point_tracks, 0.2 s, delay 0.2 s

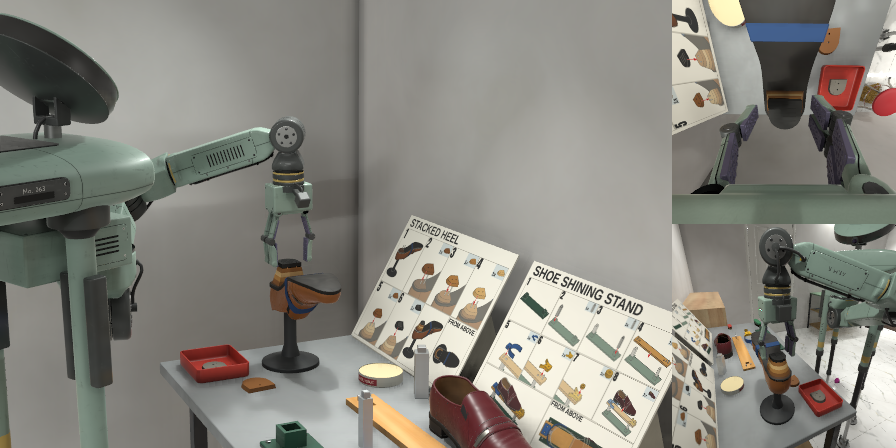R -94 63 2130, 0 98 21, -91 9 -41, 66. Camera 731, 0 -98 -21
0: (287.7, 195.8, 2.105)
1: (307.9, 251.9, 2.147)
2: (268.7, 256.2, 2.112)

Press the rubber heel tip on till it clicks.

0: (286.7, 182.7, 2.097)
1: (307.0, 239.2, 2.140)
2: (267.6, 243.3, 2.105)
